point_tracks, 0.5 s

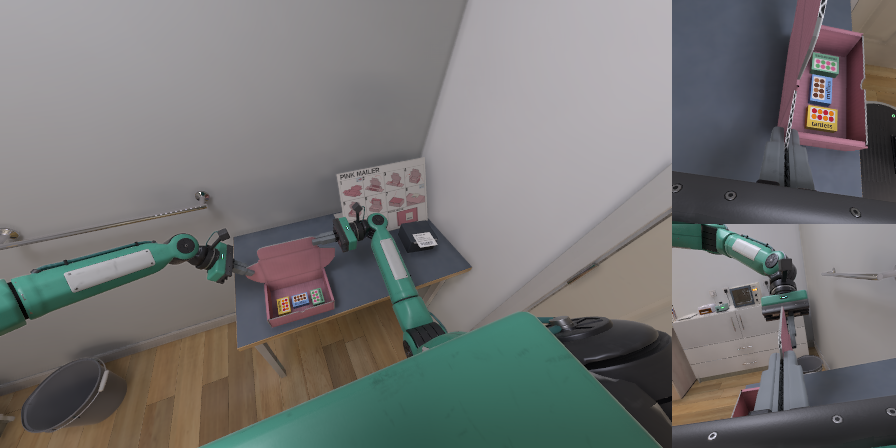R -65 53 713, -95 21 -21, -30 -68 67, 2. L -278 152 721, 62 41 67, 28 68 -68, 2. Base. Camera 1556, 0 -70 -72
0: (350.0, 231.3, 0.738)
1: (315.4, 242.1, 0.706)
2: (313.8, 237.2, 0.720)
10: (212.1, 258.6, 0.642)
11: (248.8, 272.9, 0.714)
12: (248.7, 267.4, 0.729)
base: (0.000, 0.000, 0.000)

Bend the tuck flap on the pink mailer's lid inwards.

0: (352.1, 238.2, 0.728)
1: (316.9, 250.2, 0.704)
2: (315.5, 243.9, 0.704)
10: (212.3, 258.4, 0.642)
11: (249.0, 272.6, 0.715)
12: (248.9, 267.5, 0.729)
